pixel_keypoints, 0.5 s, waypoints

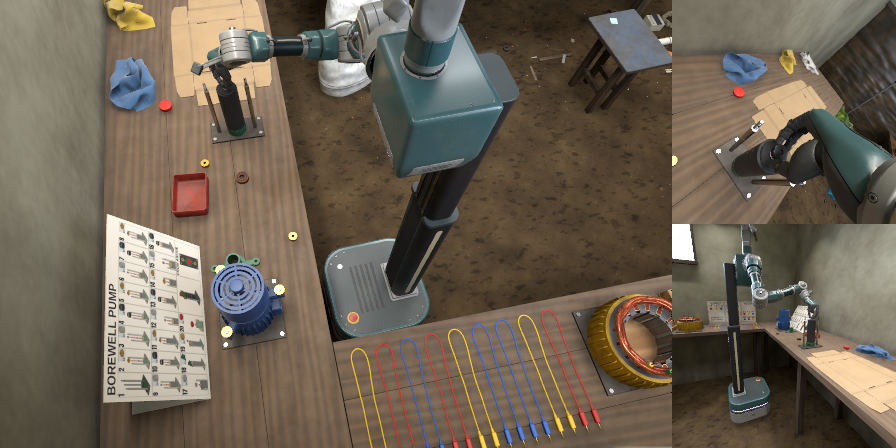R -318 -407 1306, -2 44 90, -58 -74 35, 18, tips 14 28 124, 24 62 125, 6 60 125, -10 43 56, -22 42 51. Base. Camera 2036, 3 -43 -90

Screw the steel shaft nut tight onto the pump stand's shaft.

R370231505384288503375272506t501495499i501508500m500509500r500498503l501498502 B500500500
